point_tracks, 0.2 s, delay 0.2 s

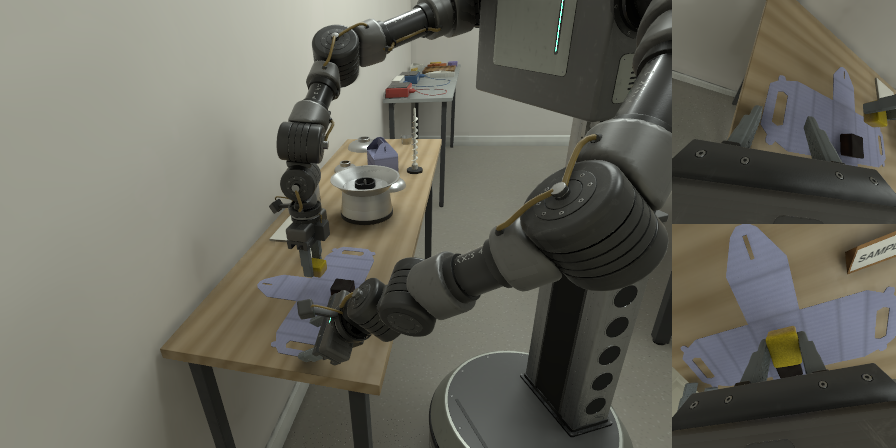R -52 94 962, 9 89 45, 37 -45 81, 38. L -45 212 791, -53 41 75, 26 -76 60, 60. Base. Camera 576, -9 -89 -45
0: (305.4, 217.3, 0.908)
1: (306.5, 271.8, 0.939)
2: (317.2, 258.1, 0.985)
10: (345.9, 322.4, 0.702)
11: (316.8, 318.4, 0.815)
12: (303.9, 357.9, 0.767)
base: (0.000, 0.000, 0.000)

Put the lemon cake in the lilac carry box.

0: (306.6, 220.0, 0.897)
1: (308.3, 275.1, 0.927)
2: (317.4, 261.4, 0.974)
10: (345.9, 321.9, 0.702)
11: (316.8, 318.1, 0.816)
12: (303.9, 357.5, 0.768)
